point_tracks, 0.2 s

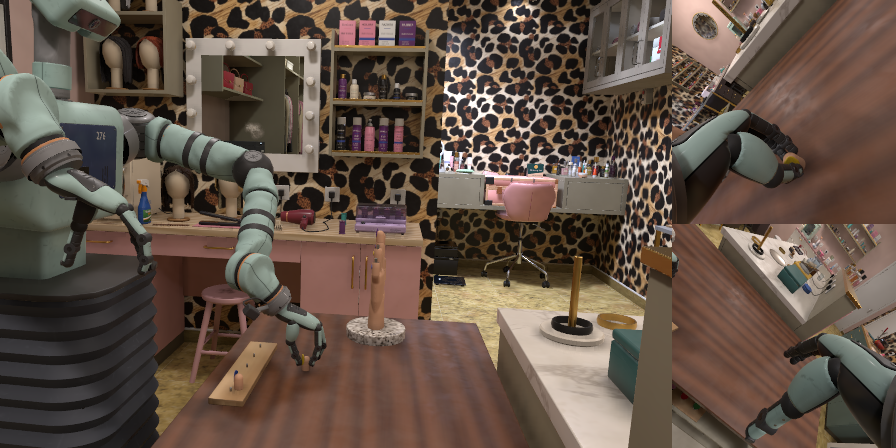R -276 45 643, -3 99 16, 99 5 -11, 81, tips 13 -10 103, 18 89 104, 3 90 105. L -57 261 1029, 4 99 17, -99 6 -11, 11, tips 13 -26 105, 20 -48 106, 6 -50 106. Base. Camera 443, 3 -99 -15
0: (101.7, 160.5, 0.624)
1: (66.4, 258.4, 0.649)
2: (145.3, 263.2, 0.637)
3: (0.013, -0.010, 0.103)
4: (0.018, 0.089, 0.104)
5: (0.003, 0.090, 0.105)
10: (302.6, 298.4, 1.009)
11: (297.7, 359.0, 1.027)
12: (313.5, 357.6, 1.031)
13: (0.013, -0.026, 0.105)
14: (0.020, -0.048, 0.106)
15: (0.006, -0.050, 0.106)
base: (0.000, 0.000, 0.000)

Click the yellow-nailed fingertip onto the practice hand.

0: (101.7, 160.3, 0.624)
1: (66.4, 258.2, 0.649)
2: (145.3, 263.0, 0.637)
10: (305.2, 280.3, 1.008)
11: (303.2, 341.0, 1.027)
12: (313.6, 340.2, 1.029)
13: (0.014, -0.033, 0.102)
14: (0.019, -0.043, 0.104)
15: (0.005, -0.047, 0.105)
